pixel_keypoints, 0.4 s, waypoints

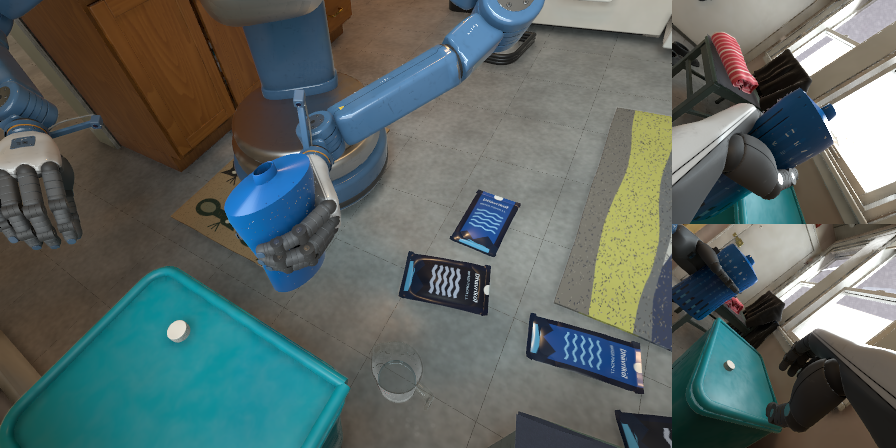R -480 13 630, 23 96 19, 45 7 -89, 65, tips 22 23 176, 30 109 178, 5 109 178, -18 110 172, -39 113 155. L -116 24 528, -71 58 -40, -70 -53 47, 28, tips 23 -42 176, 30 -92 178, 6 -90 178, -18 -91 172, -39 -94 155. Camera 1009, -14 -61 -78

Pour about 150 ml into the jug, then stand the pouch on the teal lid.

R209411500239507504228513496t500500500i500501500m500500500l500500500 L447487374370553359383573361t503461486i499525492m500511495r500503499l500501499
